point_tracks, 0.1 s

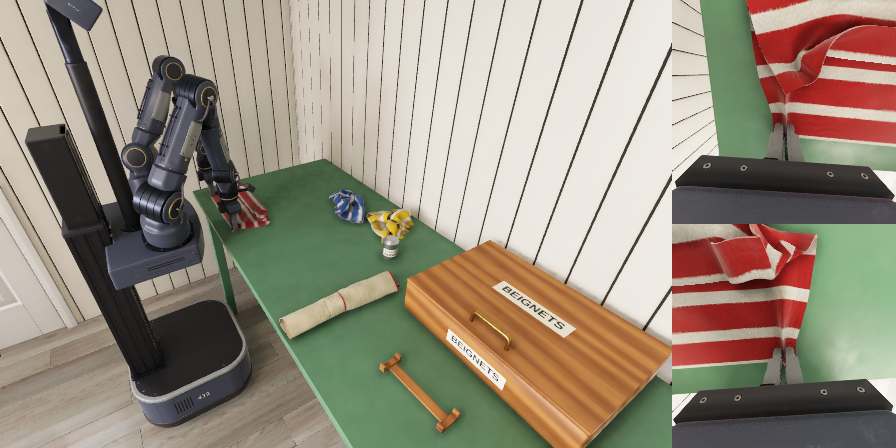R -396 7 1422, 1 84 54, 53 46 -72, 5. L -561 -139 1650, 1 84 55, 53 46 -71, 3. Base. Camera 794, -1 -84 -55
0: (228.5, 198.0, 1.357)
1: (232.6, 223.5, 1.431)
2: (234.6, 226.4, 1.413)
10: (205.9, 167.9, 1.584)
11: (212.0, 193.3, 1.642)
12: (210.5, 191.2, 1.658)
base: (0.000, 0.000, 0.000)

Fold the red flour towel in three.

0: (228.2, 198.3, 1.358)
1: (232.5, 223.6, 1.432)
2: (234.5, 226.5, 1.415)
10: (206.0, 168.4, 1.583)
11: (212.2, 193.9, 1.640)
12: (210.6, 191.7, 1.658)
